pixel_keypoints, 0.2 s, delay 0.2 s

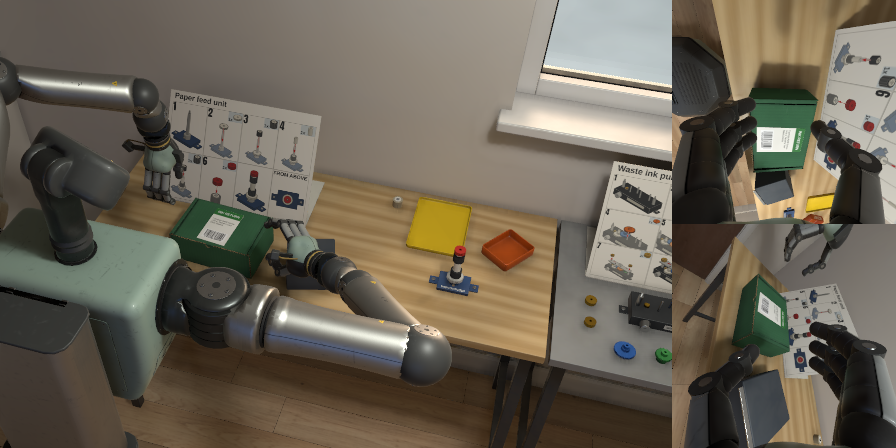R -140 41 1728, -63 -28 73, 21 -96 -19, 57, tips 0 -38 145, 23 37 147, 0 37 147, -23 37 147. L -404 -95 1860, 2 63 78, 34 -74 58, 62, tips 0 40 145, 23 -40 147, 0 -39 147, -23 -40 147. Base. Camera 1430, 2 -72 -69

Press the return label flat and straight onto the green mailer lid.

R472550497437551497443498496t500499500i500501500m500501500r500501500 L305372500324406501307443499t500501500i500499500m500500500r500499500 B500500500
